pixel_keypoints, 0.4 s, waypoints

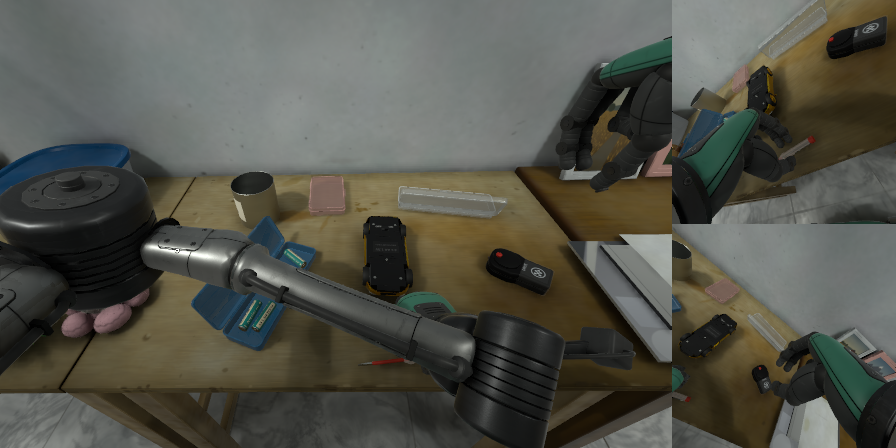R 255 -57 297, 3 74 67, -3 -67 74, 22, tips 15 28 124, 24 65 125, 6 65 125, -10 40 66, -21 39 60. L 116 170 397, 2 74 67, 11 66 -74, 20, tips 15 -29 124, 24 -65 126, 6 -65 125, -10 -40 66, -21 -39 60. Base. Head 5 25. Camera 416, -2 -74 -67

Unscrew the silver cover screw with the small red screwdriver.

R841201499768433493737396505t500500500i500500500m500500500r500500500l500500500 L603619519589718511579669518t500500500m500500500r500500499l500500500 B500500500 E499500
